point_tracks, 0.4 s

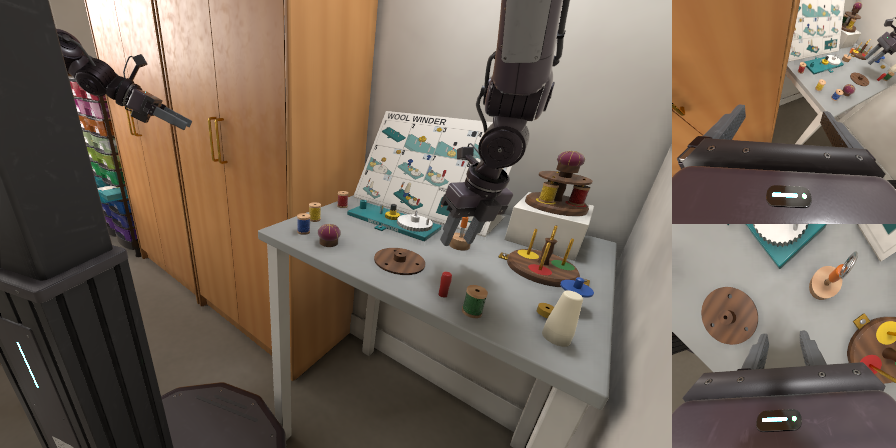R 248 27 657, -12 77 63, 96 -6 26, 45. L -404 -268 862, 82 40 42, 30 32 -90, 110. Base. Camera 347, 5 -91 -40
0: (481.0, 187.0, 0.582)
1: (443.1, 237.8, 0.649)
2: (470.7, 235.4, 0.666)
10: (134.8, 97.0, 0.812)
11: (180.0, 123.4, 0.804)
12: (186.0, 121.2, 0.921)
base: (0.000, 0.000, 0.000)

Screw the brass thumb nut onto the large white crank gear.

0: (529.7, 199.2, 0.517)
1: (487.0, 258.9, 0.575)
2: (518.7, 256.9, 0.588)
10: (134.7, 97.0, 0.812)
11: (179.9, 123.4, 0.804)
12: (185.9, 121.2, 0.920)
